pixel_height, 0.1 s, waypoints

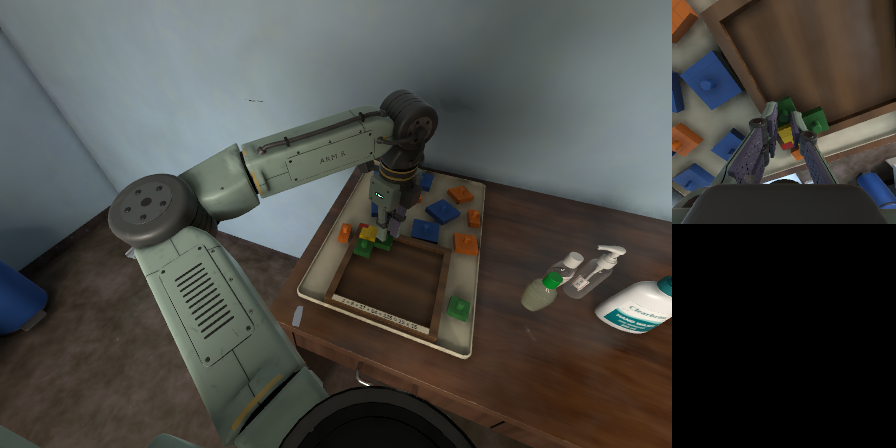R 107 452 412, 0 100 0, -74 0 -67, 17. Base. Camera 516, 0 73 69, 100 0 0

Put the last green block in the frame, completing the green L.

R394230076500500500499 B500500500
